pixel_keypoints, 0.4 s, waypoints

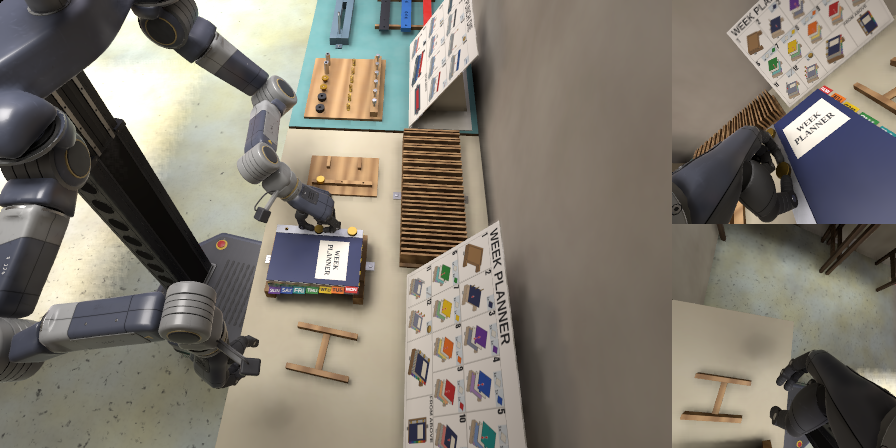R -160 237 775, 37 5 93, -46 88 14, 29, tips 14 25 124, 23 68 126, 7 69 125, -10 40 66, -22 39 59. L -40 16 1029, 5 56 83, -98 -12 14, 9, tips 17 -30 107, 18 -64 108, 7 -44 74, -10 -40 66, -21 -40 59. Base. Camera 956, -5 -55 -84

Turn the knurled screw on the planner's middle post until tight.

R368718500416677501407706500t500500500i500500500m499500500r500500499l500500500 L478465502480505504485512501t501487493i503514492m500500497r500500497l500500497 B500501500
